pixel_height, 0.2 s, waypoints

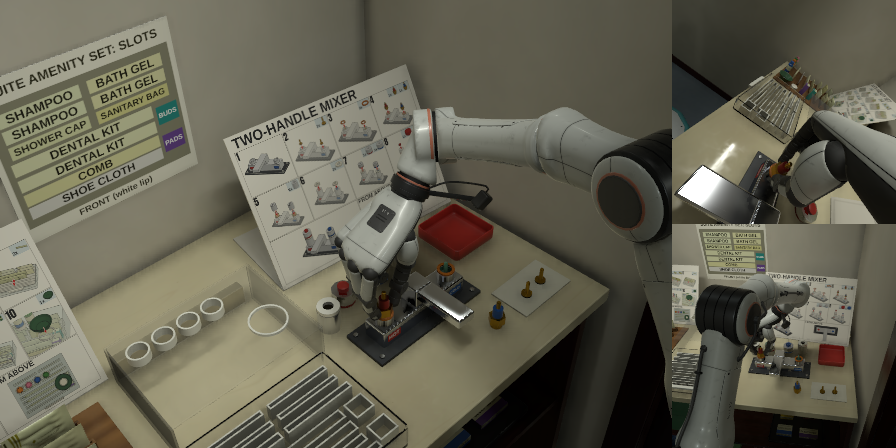R 31 880 844, 0 100 0, -75 0 -66, 9, tips 22 45 176, 22 86 179, 9 64 89, -14 61 80, -31 60 72. Base. Camera 964, -4 64 77, 100 6 0

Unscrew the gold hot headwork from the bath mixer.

R383303085500501499506t500495500i499505500m500499501r500500500l501499501 B500500500
